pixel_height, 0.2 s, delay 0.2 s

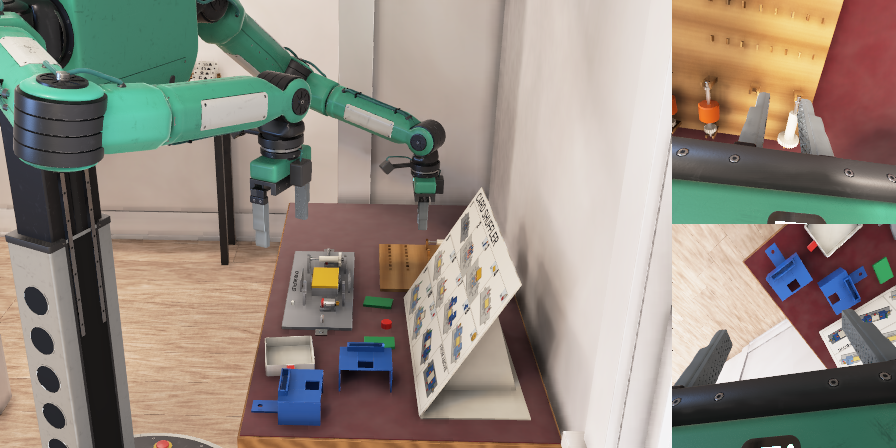R -82 550 1224, 0 100 0, 46 0 89, 110. L 207 812 1826, 0 100 0, 4 0 100, 28. Base. Camera 902, 0 41 91, 100 0 0

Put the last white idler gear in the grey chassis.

R282224352500500500500 L440221082501500500500 B500500500
